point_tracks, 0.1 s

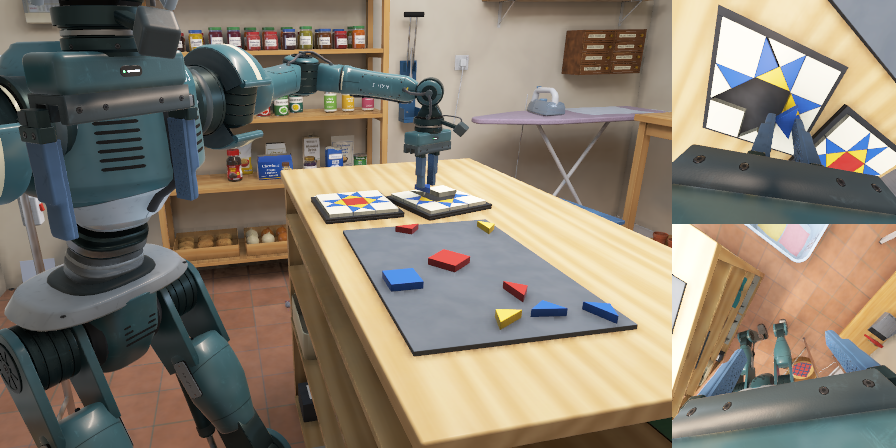R -172 -18 434, 2 94 33, -54 29 -79, 110. L 216 -102 1236, 2 94 33, -81 21 -55, 25. Base. Camera 376, -2 -94 -33
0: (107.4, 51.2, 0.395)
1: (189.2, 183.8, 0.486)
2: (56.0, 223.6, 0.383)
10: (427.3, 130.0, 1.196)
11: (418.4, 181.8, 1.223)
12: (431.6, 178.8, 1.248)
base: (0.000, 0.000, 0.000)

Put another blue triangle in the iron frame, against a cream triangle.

0: (107.6, 51.1, 0.395)
1: (189.3, 183.7, 0.486)
2: (56.1, 223.4, 0.383)
10: (422.6, 130.3, 1.237)
11: (414.3, 180.0, 1.268)
12: (426.8, 177.9, 1.285)
